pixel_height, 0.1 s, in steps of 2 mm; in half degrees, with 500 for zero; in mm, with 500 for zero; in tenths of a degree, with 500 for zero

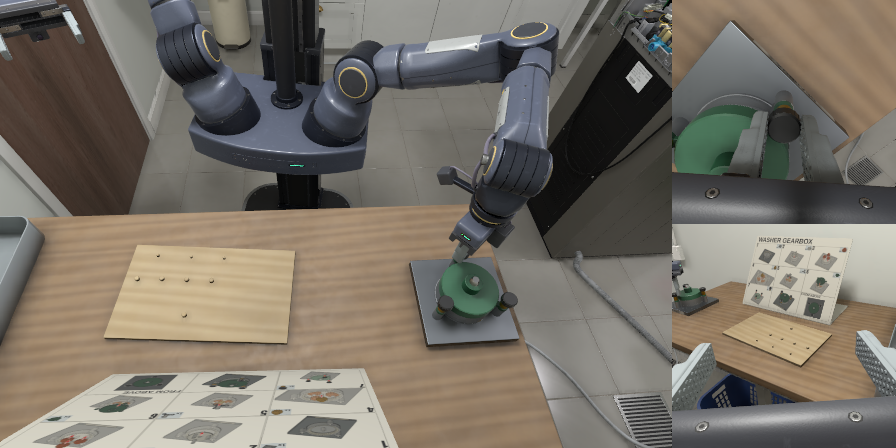R -520 411 669, 58 12 -81, -81 -4 -59, 110. L 268 599 361, 0 100 0, 72 0 70, 24. Base. Camera 1543, 4 82 57, 100 -5 0

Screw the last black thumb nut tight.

R042042566 L463249472500501500510 B500500500
